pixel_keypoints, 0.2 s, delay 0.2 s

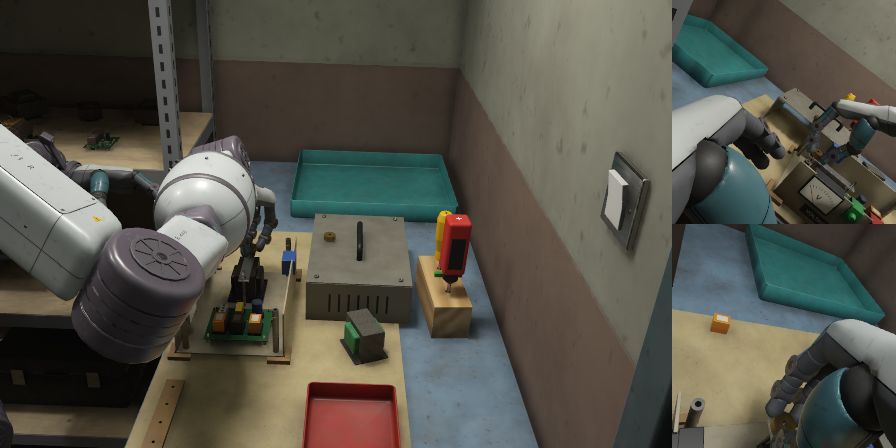R -174 40 1345, -10 87 48, 53 -37 76, 11, tips 17 41 152, 35 70 154, 8 74 154. L -412 -21 1370, 54 70 -47, -80 25 -55, 105, tips 21 5 153, 30 -121 155, 6 -121 154. Base. Camera 1549, 3 -89 -45

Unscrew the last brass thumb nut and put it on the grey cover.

R417447501410532498419521503t499500500i500501500m500500500 L278426500t500500500m500500500 B500500500
